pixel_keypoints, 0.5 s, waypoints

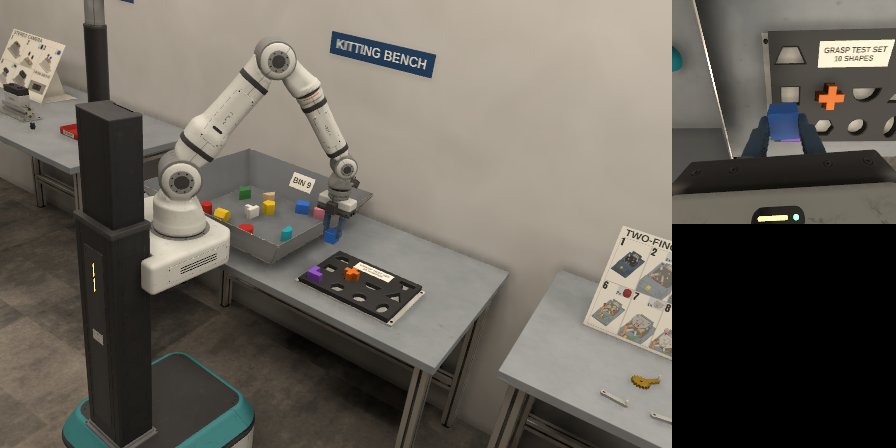R -11 25 1762, -15 89 44, 87 33 -37, 35. Base. Camera 945, 13 -89 -44

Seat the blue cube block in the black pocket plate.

R501495517493544513498548520 B500500500
